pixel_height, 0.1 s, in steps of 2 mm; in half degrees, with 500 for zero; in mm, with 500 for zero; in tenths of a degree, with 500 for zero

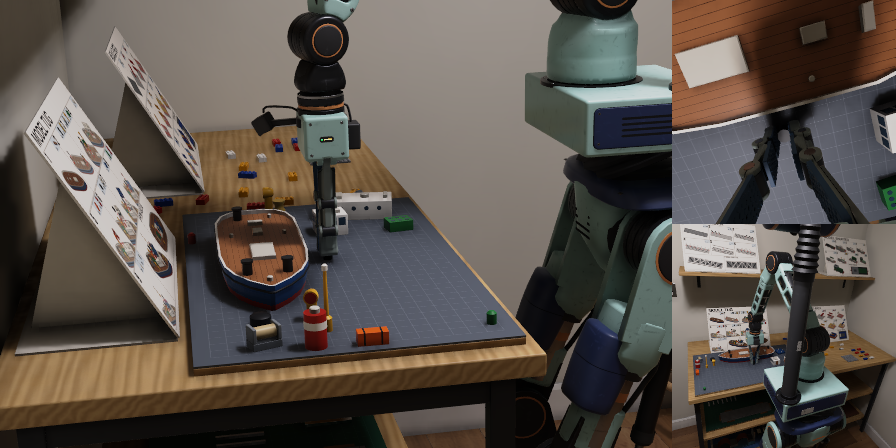R -31 458 1507, 0 100 0, -14 0 99, 14. Base. Camera 1321, -1 28 96, 100 4 0

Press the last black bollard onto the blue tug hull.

R326237431500500500486 B500500500
